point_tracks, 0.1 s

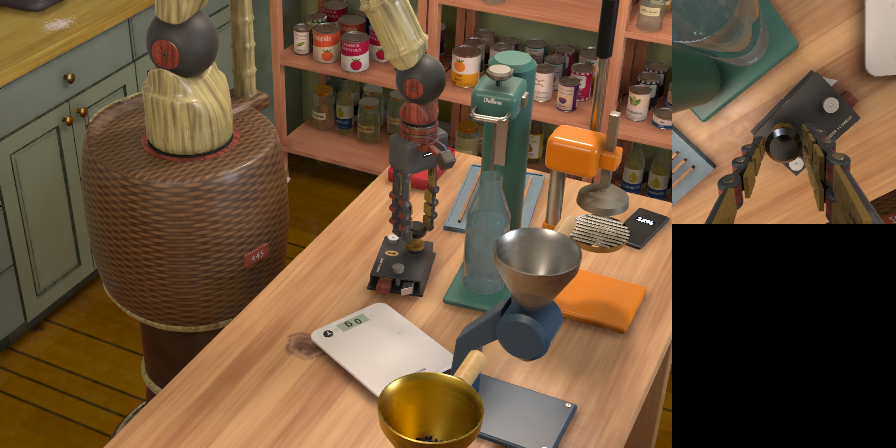R 140 -1 1922, 1 85 53, -84 29 -46, 44. Camera 1116, -1 -85 -53
0: (416.7, 162.9, 1.859)
1: (428.9, 217.4, 1.937)
2: (399.9, 228.0, 1.908)

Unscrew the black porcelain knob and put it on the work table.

0: (416.7, 162.8, 1.859)
1: (430.5, 216.8, 1.938)
2: (398.1, 228.5, 1.906)
